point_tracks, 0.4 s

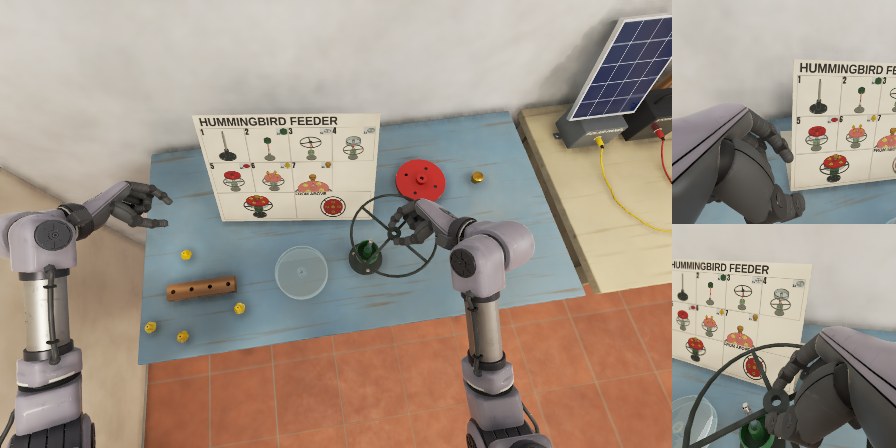R 131 16 696, -59 40 71, -8 -90 44, 11, tips 15 28 124, 22 63 126, 5 45 63, -12 43 56, -28 40 51. L -363 -25 684, 63 28 73, 15 87 -46, 20, tips 15 -22 124, 23 -71 125, 5 -44 75, -11 -40 66, -27 -38 60. Base. Camera 855, 0 -36 -93
0: (442.3, 206.3, 0.611)
1: (397.5, 237.5, 0.689)
2: (395.1, 224.1, 0.703)
3: (0.015, 0.028, 0.124)
4: (0.022, 0.063, 0.126)
5: (0.005, 0.045, 0.063)
6: (-0.012, 0.043, 0.056)
7: (-0.028, 0.040, 0.051)
10: (94.9, 191.0, 0.597)
11: (160.6, 219.2, 0.675)
12: (162.4, 202.9, 0.694)
13: (0.015, -0.022, 0.124)
14: (0.023, -0.071, 0.125)
15: (0.005, -0.044, 0.075)
16: (-0.011, -0.040, 0.066)
17: (-0.027, -0.038, 0.060)
base: (0.000, 0.000, 0.000)

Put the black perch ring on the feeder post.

0: (414.6, 206.7, 0.628)
1: (375.3, 238.5, 0.705)
2: (373.0, 230.3, 0.714)
3: (0.019, 0.040, 0.121)
4: (0.021, 0.051, 0.122)
10: (94.9, 190.9, 0.597)
11: (160.6, 219.1, 0.675)
12: (162.4, 202.7, 0.694)
13: (0.015, -0.023, 0.124)
14: (0.023, -0.071, 0.126)
17: (-0.027, -0.037, 0.060)
